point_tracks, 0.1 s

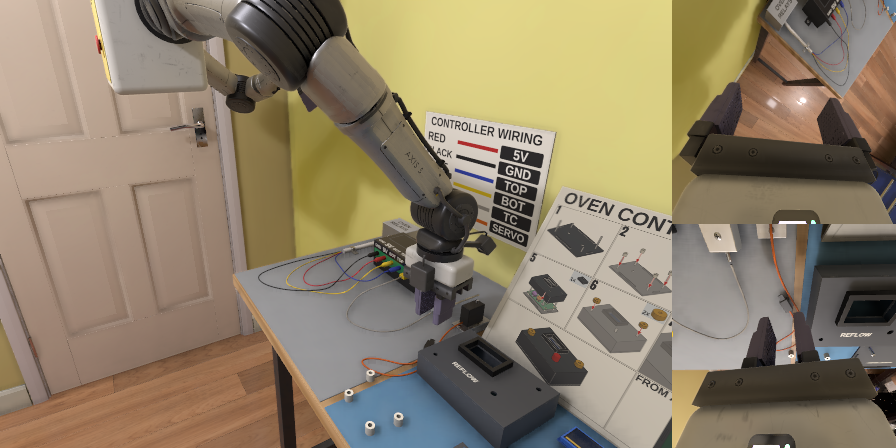R 160 139 667, 1 92 39, 63 29 -72, 25. L -35 -327 1136, 40 91 -12, -54 13 -83, 94. Base. Camera 460, -1 -92 -38
0: (439.3, 241.8, 0.621)
1: (422.2, 302.2, 0.683)
2: (444.1, 314.4, 0.651)
10: (305.8, 68.4, 1.150)
11: (310.3, 103.2, 1.088)
12: (333.6, 107.8, 1.183)
base: (0.000, 0.000, 0.000)

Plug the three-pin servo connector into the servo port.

0: (435.5, 243.6, 0.620)
1: (418.7, 303.9, 0.682)
2: (440.5, 316.2, 0.650)
10: (305.8, 68.3, 1.150)
11: (310.3, 103.2, 1.088)
12: (333.6, 107.8, 1.183)
